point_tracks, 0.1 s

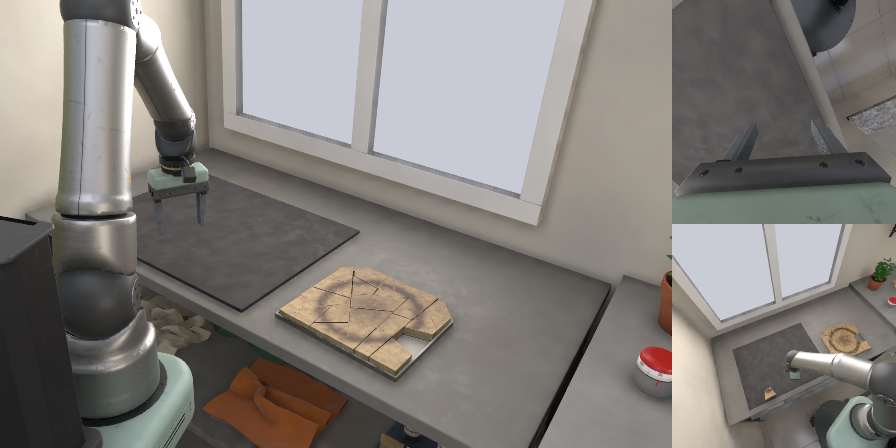R -323 -2 1243, -6 88 46, -84 20 -51, 76. Base. Camera 685, 6 -88 -46
0: (176.8, 168.7, 1.188)
1: (202.2, 217.4, 1.267)
2: (157.4, 226.8, 1.219)
base: (0.000, 0.000, 0.000)

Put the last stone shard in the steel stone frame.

0: (155.8, 162.8, 1.207)
1: (180.8, 210.0, 1.292)
2: (138.3, 221.5, 1.233)
